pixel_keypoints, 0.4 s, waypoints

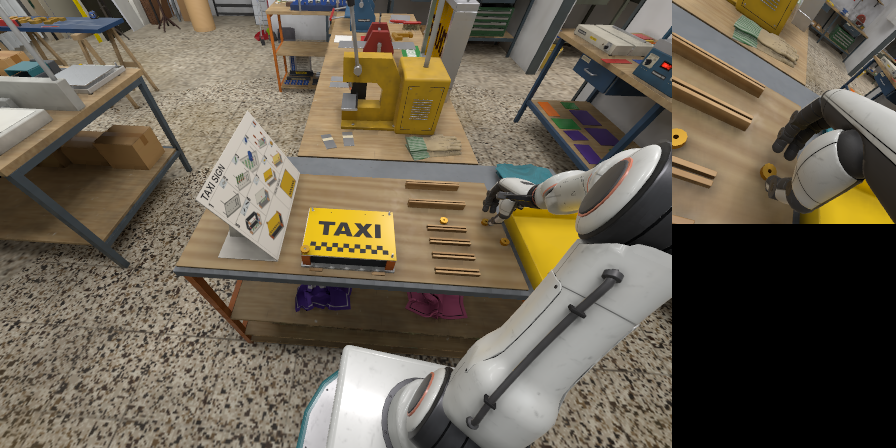R 520 -32 862, -2 57 82, 22 -80 56, 34, tips 21 39 176, 34 94 178, 9 94 178, -14 57 94, -30 56 85. Base. Head 11 51. Camera 709, 0 -63 -78

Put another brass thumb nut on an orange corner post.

R668459529649501530648485522t500500501i500500500r500500499l500500500 B500500500
